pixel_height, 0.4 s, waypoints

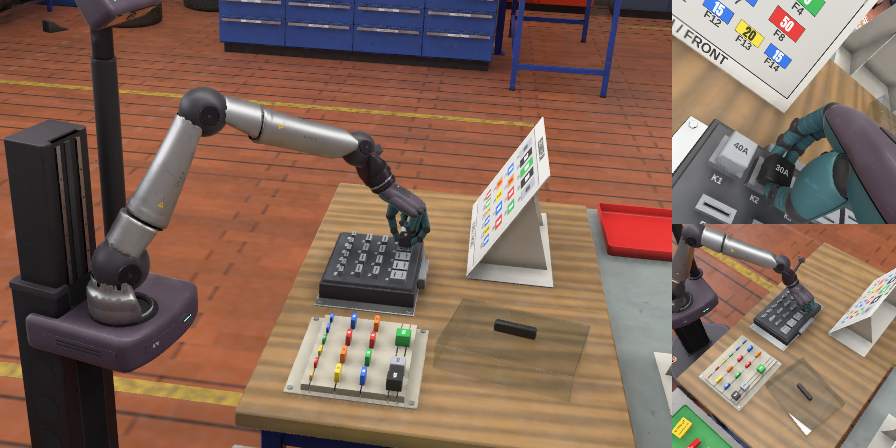R 186 853 1830, 1 100 3, 99 -1 -17, 22, tips 15 27 124, 24 64 125, 7 64 125, -10 43 56, -22 42 50. Base. Camera 935, 1 41 91, 100 -3 0

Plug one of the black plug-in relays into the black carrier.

R405241070499500501485t503529489i498485495m498485494r500499500l500500500
